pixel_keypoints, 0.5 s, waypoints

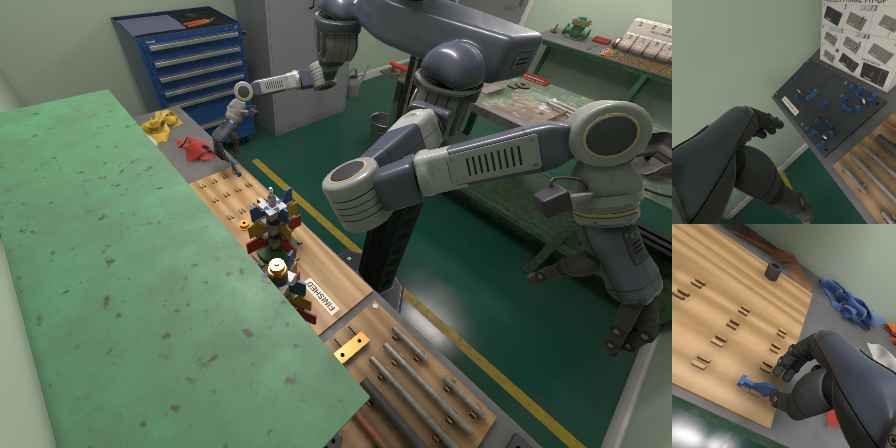R -397 -253 1162, 2 75 66, -74 45 -49, 16, tips 15 31 125, 24 62 126, 7 63 126, -10 40 66, -22 39 59. L 325 118 425, -7 67 74, -51 -66 55, 96, tips 15 12 123, 21 -106 124, 4 -106 125, -13 -107 122, -28 -104 102. Base. Camera 791, 7 -67 -74

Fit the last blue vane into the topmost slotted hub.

R389365519399408514394411521t500509500i500488499m500489499r500500500l501500499 L803549500 B500500500
